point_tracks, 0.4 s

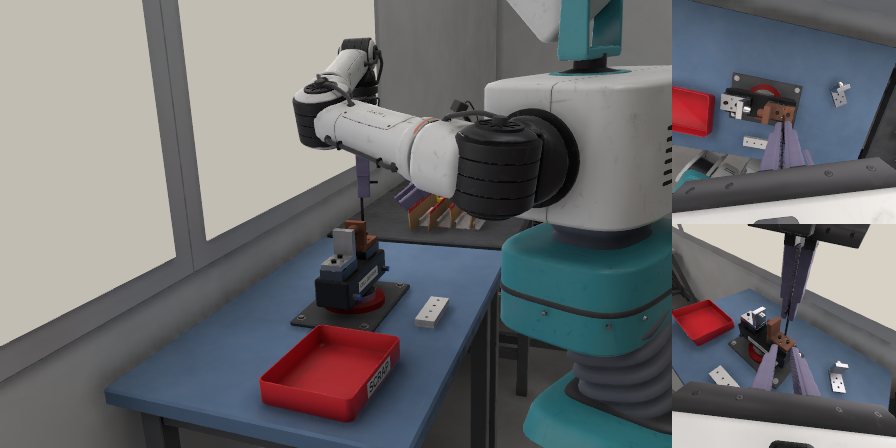R 138 -47 1254, -77 64 2, -19 -26 95, 24. L 55 -66 1232, 5 96 28, 7 -28 96, 4. Base. Camera 1355, -6 -96 -27
0: (449.8, 161.7, 1.252)
1: (406.9, 202.3, 1.233)
2: (400.4, 197.4, 1.275)
10: (360.3, 128.7, 1.199)
11: (362.9, 188.1, 1.244)
12: (362.6, 190.9, 1.221)
base: (0.000, 0.000, 0.000)

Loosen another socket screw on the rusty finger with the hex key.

0: (449.8, 161.5, 1.252)
1: (406.9, 202.1, 1.233)
2: (400.4, 197.2, 1.275)
10: (356.9, 125.4, 1.185)
11: (364.0, 186.1, 1.224)
12: (355.4, 187.8, 1.214)
